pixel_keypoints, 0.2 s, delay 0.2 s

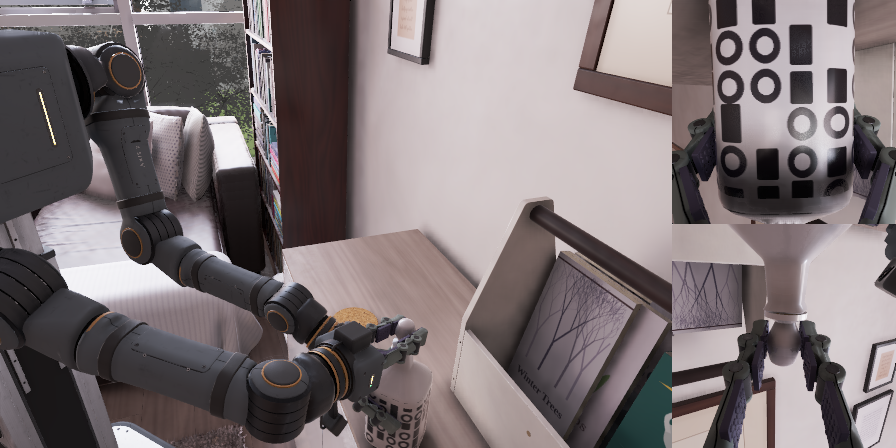R 97 153 637, 69 -14 71, -70 -33 63, 26. L 105 273 697, 79 60 -15, 47 -41 78, 87. Camera 643, 1 -88 -47

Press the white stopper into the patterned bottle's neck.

R510706499577670506559653494 L506687500577731493556796508
